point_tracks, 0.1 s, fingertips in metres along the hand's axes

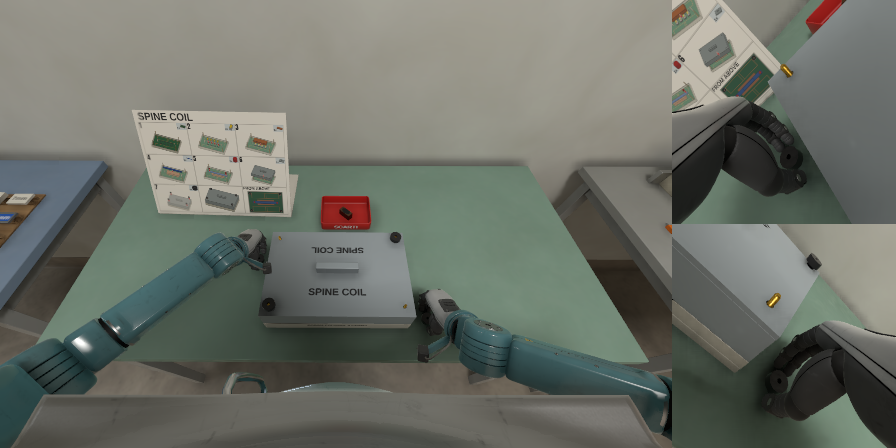R 219 225 643, 0 60 80, 0 -80 60, 35, tips 15 22 124, 24 72 125, 6 72 126. L -212 94 740, -1 60 80, -1 80 -60, 35, tips 15 -22 124, 24 -72 125, 7 -72 125. Base. Head 0 53. Camera 667, 0 -60 -80
0: (442.9, 298.6, 0.546)
1: (429.2, 329.3, 0.626)
2: (424.6, 305.8, 0.659)
3 thumb: (0.015, 0.022, 0.124)
4 index: (0.024, 0.072, 0.125)
5 middle: (0.006, 0.072, 0.126)
10: (246.7, 232.2, 0.644)
11: (256.1, 266.2, 0.723)
12: (259.6, 248.6, 0.756)
13 thumb: (0.015, -0.022, 0.124)
14 index: (0.024, -0.072, 0.125)
15 middle: (0.007, -0.072, 0.125)
base: (0.000, 0.000, 0.000)
head: (0.001, 0.931)

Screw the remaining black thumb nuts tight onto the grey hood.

0: (442.9, 298.5, 0.546)
1: (428.9, 327.7, 0.628)
2: (424.9, 307.1, 0.657)
3 thumb: (0.015, 0.027, 0.124)
4 index: (0.024, 0.067, 0.125)
5 middle: (0.006, 0.066, 0.125)
10: (246.7, 232.3, 0.644)
11: (256.2, 265.3, 0.725)
12: (259.4, 249.6, 0.755)
13 thumb: (0.015, -0.027, 0.124)
14 index: (0.024, -0.067, 0.125)
15 middle: (0.007, -0.068, 0.125)
